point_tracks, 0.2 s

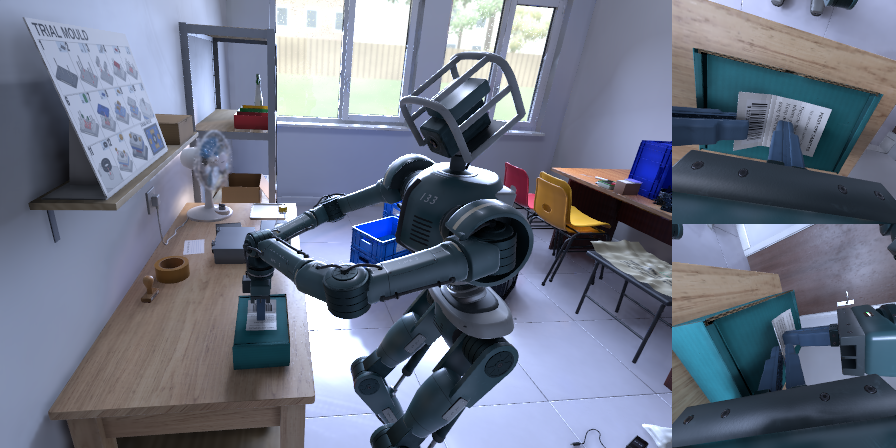R -204 209 1064, 10 71 -70, 10 -71 -70, 6. L -197 239 1017, -7 92 38, 16 39 -91, 0. Base. Camera 703, 6 -92 -38
0: (262.1, 264.7, 1.148)
1: (261.1, 301.6, 1.073)
2: (260.7, 296.1, 1.054)
10: (259.7, 274.0, 0.971)
11: (259.9, 316.1, 1.007)
12: (260.1, 311.5, 1.026)
base: (0.000, 0.000, 0.000)

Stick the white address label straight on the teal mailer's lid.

0: (261.9, 264.3, 1.150)
1: (261.0, 301.8, 1.078)
2: (260.5, 294.5, 1.053)
10: (259.8, 276.2, 0.973)
11: (260.1, 318.2, 1.009)
12: (260.2, 313.6, 1.027)
